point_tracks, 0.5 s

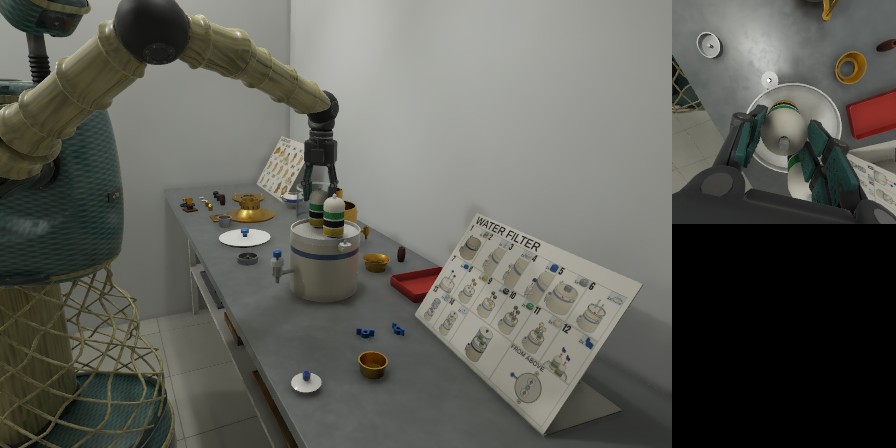R -45 -82 1200, -4 95 31, 98 9 -17, 53. Base. Camera 557, 4 -95 -31
0: (319.9, 149.5, 1.163)
1: (305.9, 192.2, 1.206)
2: (331.7, 194.3, 1.194)
base: (0.000, 0.000, 0.000)

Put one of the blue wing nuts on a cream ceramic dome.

0: (319.9, 149.0, 1.163)
1: (303.5, 191.6, 1.207)
2: (334.0, 194.1, 1.193)
